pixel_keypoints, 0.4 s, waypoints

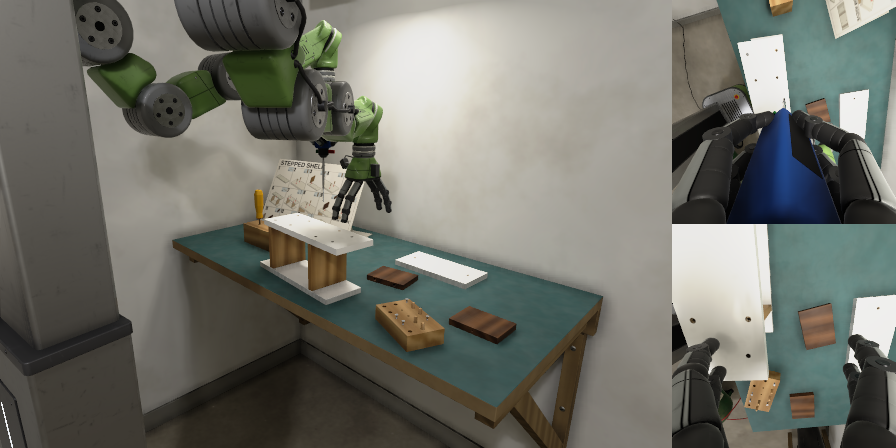R 72 -31 1147, 0 96 28, 78 -18 60, 126, tips 19 -79 144, 18 79 144, -18 79 144, -18 -79 144. L -33 -224 1160, -1 97 26, 86 -12 49, 18, tips 21 15 144, 18 -18 145, -18 -17 145, -18 17 145. Base. Camera 503, 0 -96 -28

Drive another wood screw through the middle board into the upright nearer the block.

R476421519455493519498480518t500500500i500499501m500500499r500500500 L458315573463379568456379575t498467480i498547468m498547466r498453467 B500500500
